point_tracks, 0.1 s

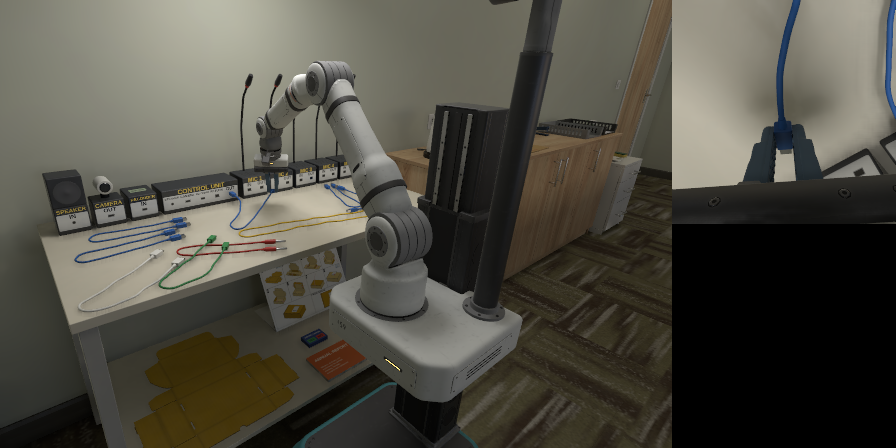R -221 -124 1392, -5 83 56, -100 -1 -7, 15. Base. Camera 1301, 3 -92 -38
0: (270.1, 155.7, 1.325)
1: (276.7, 187.5, 1.393)
2: (266.6, 187.4, 1.391)
base: (0.000, 0.000, 0.000)

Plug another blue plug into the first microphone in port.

0: (266.9, 155.2, 1.334)
1: (269.2, 186.1, 1.406)
2: (263.5, 186.5, 1.400)
